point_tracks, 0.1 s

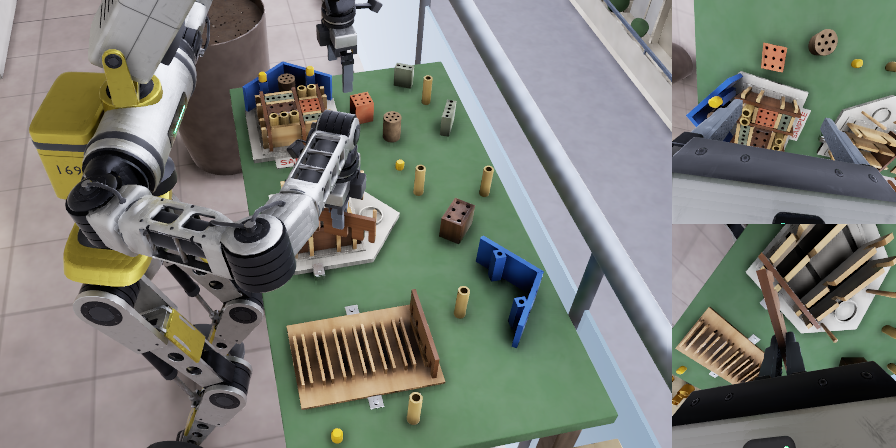R 7 -9 1319, 2 67 74, 30 -71 64, 7. L 8 -332 1570, 2 67 74, 27 71 -65, 110. Base. Camera 1112, -2 -67 -74
0: (337.6, 170.1, 1.230)
1: (336.5, 223.4, 1.310)
2: (340.9, 212.7, 1.328)
10: (337.8, 20.4, 1.481)
11: (347.1, 86.9, 1.527)
12: (330.9, 52.6, 1.612)
base: (0.000, 0.000, 0.000)

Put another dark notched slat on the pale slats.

0: (327.2, 146.1, 1.257)
1: (328.5, 198.6, 1.339)
2: (329.0, 190.7, 1.353)
10: (337.8, 20.5, 1.482)
11: (347.1, 87.0, 1.528)
12: (330.9, 52.7, 1.613)
